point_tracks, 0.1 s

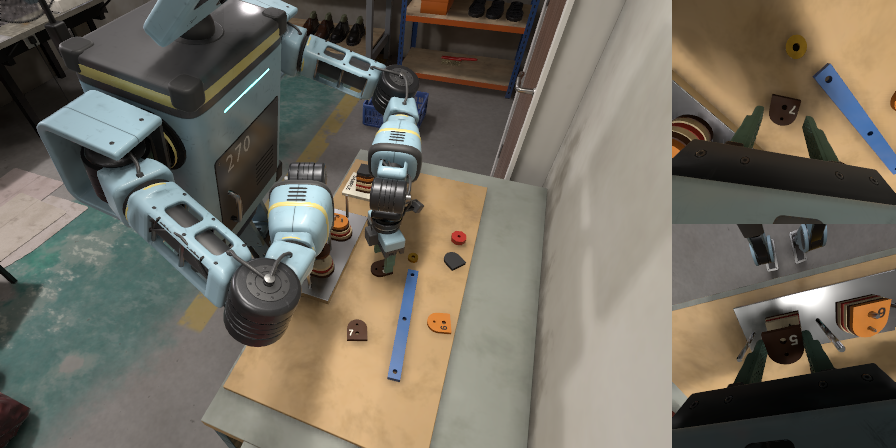R -47 55 952, 4 68 73, 37 -69 62, 49. L 116 83 987, 3 68 73, 30 69 -66, 55. Base. Camera 840, -4 -68 -73
0: (310.7, 210.2, 0.865)
1: (309.0, 257.0, 0.931)
2: (320.8, 235.8, 0.974)
10: (385.1, 223.5, 0.900)
11: (388.3, 268.7, 0.963)
12: (376.7, 245.7, 1.012)
base: (0.000, 0.000, 0.000)

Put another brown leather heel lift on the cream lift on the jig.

0: (311.5, 211.0, 0.867)
1: (310.2, 256.0, 0.937)
2: (320.3, 237.7, 0.974)
